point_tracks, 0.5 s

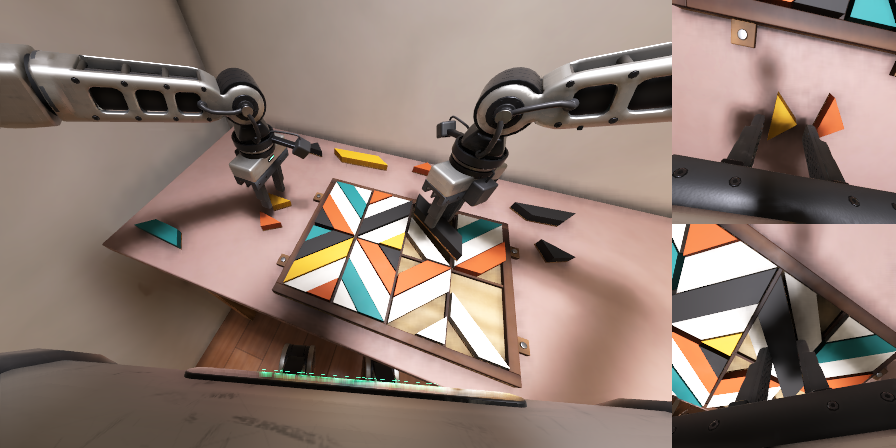R 198 -12 428, -3 63 77, 91 -31 28, 30. L -140 -66 501, 0 58 82, -39 75 -53, 45. Base. Head 4 55. Camera 414, 0 -57 -82
0: (469.6, 164.0, 0.335)
1: (428.5, 220.5, 0.421)
2: (448.6, 212.7, 0.435)
10: (256.8, 147.7, 0.403)
11: (264.1, 203.5, 0.484)
12: (279.7, 183.8, 0.518)
base: (0.000, 0.000, 0.000)
head: (0.070, 0.959)

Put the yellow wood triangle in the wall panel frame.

0: (465.7, 169.3, 0.344)
1: (432.3, 221.2, 0.434)
2: (440.3, 218.1, 0.440)
10: (259.1, 153.2, 0.411)
11: (265.8, 207.2, 0.492)
12: (281.1, 187.6, 0.526)
head: (0.069, 0.958)
